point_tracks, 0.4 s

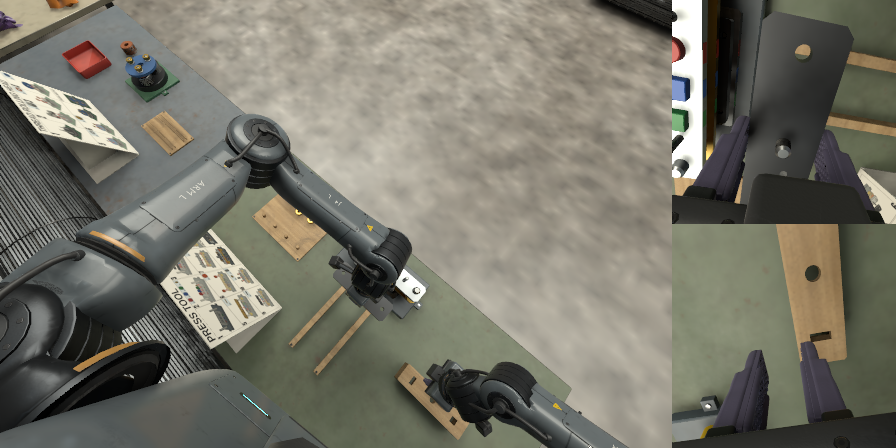R 258 404 710, 0 36 93, -69 68 -26, 29. L 72 181 732, 0 36 93, -69 68 -27, 56. Base. Camera 940, 0 -36 -93
0: (451.1, 385.6, 0.598)
1: (438.5, 368.9, 0.716)
2: (427.4, 384.3, 0.703)
10: (366.5, 282.5, 0.620)
11: (352.1, 299.9, 0.722)
12: (370.6, 279.3, 0.742)
base: (0.000, 0.000, 0.000)

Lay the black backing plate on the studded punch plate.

0: (451.1, 385.6, 0.598)
1: (438.5, 368.8, 0.716)
2: (427.4, 384.3, 0.703)
10: (370.6, 277.5, 0.623)
11: (357.1, 294.2, 0.726)
12: (372.9, 276.4, 0.743)
